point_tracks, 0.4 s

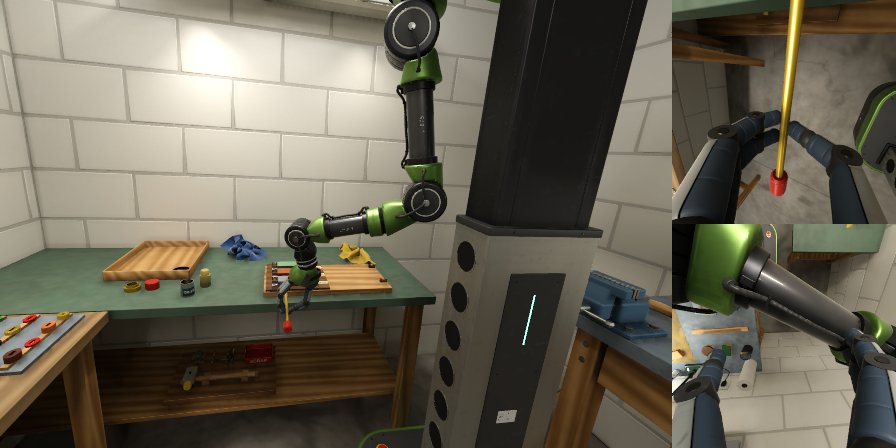R 702 -492 910, -1 95 32, -28 -31 91, 126, tips 0 -75 146, 12 74 147, -12 74 147. L -145 250 903, -47 87 15, 86 42 29, 4, tips 0 11 145, 12 -10 146, -12 -10 146. Base. Camera 1282, 6 -97 -23
0: (579.9, 12.2, 0.872)
1: (594.9, 54.2, 0.843)
2: (546.9, 63.2, 0.976)
3: (0.000, -0.075, 0.146)
4: (0.012, 0.074, 0.147)
5: (-0.012, 0.074, 0.147)
10: (304.7, 273.1, 0.885)
11: (289.8, 308.5, 0.907)
12: (282.5, 305.7, 0.900)
13: (0.000, 0.011, 0.145)
14: (0.012, -0.010, 0.146)
15: (-0.012, -0.010, 0.146)
base: (0.000, 0.000, 0.000)

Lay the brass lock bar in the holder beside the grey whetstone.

0: (579.6, 12.2, 0.872)
1: (594.7, 54.1, 0.843)
2: (546.7, 63.1, 0.976)
10: (296.6, 280.5, 0.883)
11: (278.1, 315.1, 0.898)
12: (272.2, 312.4, 0.892)
13: (0.000, -0.002, 0.138)
14: (0.012, 0.001, 0.140)
15: (-0.012, 0.003, 0.140)
